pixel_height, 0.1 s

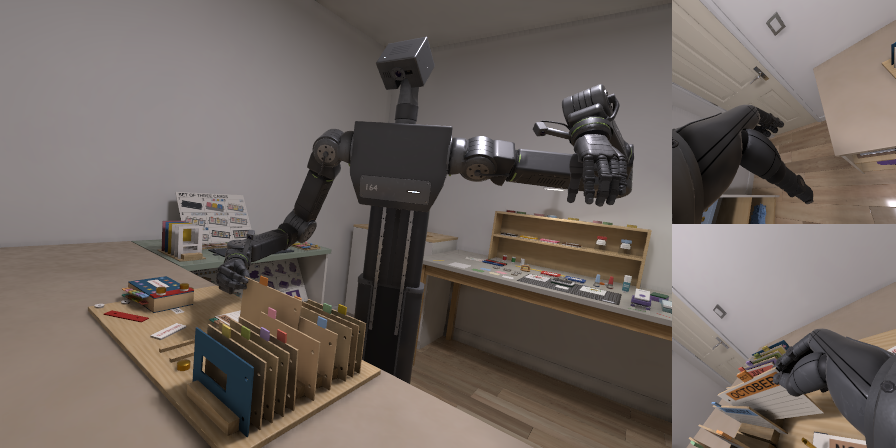R -182 246 774, 74 18 -65, -66 1 -75, 0, tips 13 35 103, 20 43 105, 5 44 105, -8 34 50, -18 33 45. L 429 -19 609, 0 100 0, 29 0 96, 81, tips 13 10 103, 18 -89 104, 3 -90 105, -11 -90 102, -24 -88 86. Base. Camera 400, 1 12 99, 99 -10 0

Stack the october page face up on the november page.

R228267171503500496501t507538472i494477487m498479486r500500499l500500499 L580197419 B500500500
